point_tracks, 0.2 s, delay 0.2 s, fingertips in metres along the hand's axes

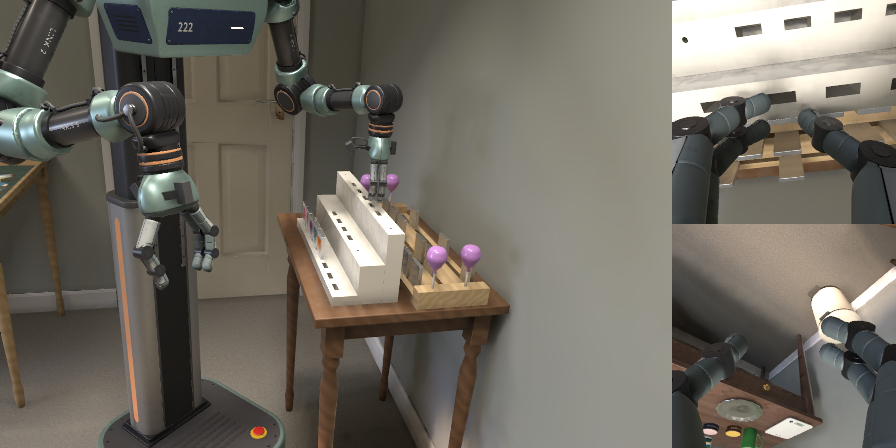R -226 67 788, 11 96 25, 57 -27 77, 56, tips 0 -37 145, 12 36 146, -12 36 146. L 99 -81 1363, -6 92 38, -5 -38 92, 21, tips 0 20 146, 12 -18 147, -12 -18 147. Base. Camera 630, 6 -93 -37
0: (165.8, 188.5, 0.758)
1: (159.9, 277.1, 0.759)
2: (201.2, 259.8, 0.818)
3 thumb: (0.000, -0.037, 0.145)
4 index: (0.012, 0.036, 0.146)
5 middle: (-0.012, 0.036, 0.146)
10: (378.1, 145.0, 1.318)
11: (372.8, 188.6, 1.382)
12: (374.6, 193.8, 1.344)
13 thumb: (0.000, 0.020, 0.146)
14 index: (0.012, -0.018, 0.147)
15 middle: (-0.012, -0.018, 0.147)
base: (0.000, 0.000, 0.000)

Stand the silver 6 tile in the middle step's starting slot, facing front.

0: (165.9, 188.6, 0.758)
1: (159.9, 277.3, 0.759)
2: (201.2, 259.9, 0.818)
4 index: (0.012, 0.037, 0.146)
5 middle: (-0.012, 0.037, 0.146)
10: (406.5, 155.3, 1.329)
11: (405.1, 199.2, 1.388)
12: (396.0, 202.4, 1.359)
13 thumb: (0.000, 0.019, 0.146)
